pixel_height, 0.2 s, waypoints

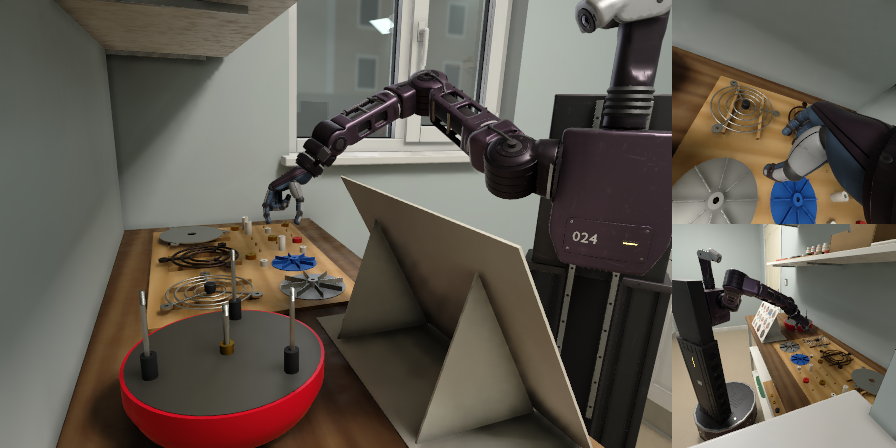R -108 229 905, 0 97 -24, -100 1 4, 31, tips 13 9 105, 12 69 105, 5 37 62, -9 34 56, -18 33 50. Base. Camera 375, 1 25 97, 100 -2 0

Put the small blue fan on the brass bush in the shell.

R287225117502501500501t500499500i500500499m500500500r500500499l501500499 B500500500
